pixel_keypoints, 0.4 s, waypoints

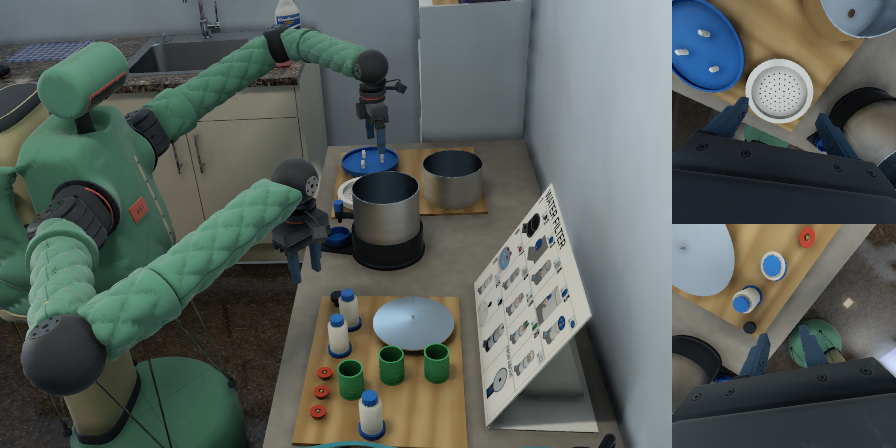R -60 94 1389, 8 84 53, -74 41 -54, 42. L 108 -222 1854, 9 85 52, 23 49 -84, 94. Base. Camera 984, -8 -84 -53

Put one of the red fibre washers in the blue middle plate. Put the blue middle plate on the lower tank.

R476591439497657438468674445 L525322587529391586527366582 B500500500
